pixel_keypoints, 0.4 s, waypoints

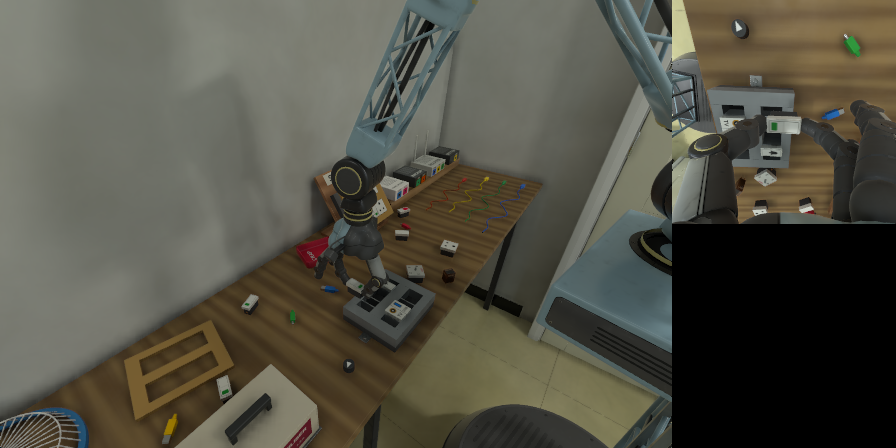R 48 139 761, 2 85 53, -75 -34 57, 41, tips 0 -33 176, 30 95 176, 0 31 178, -30 101 174. Camera 1431, -2 -85 -53

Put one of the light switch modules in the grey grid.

R531538501537606507522593496t500507498i500501500m500488497r500500500
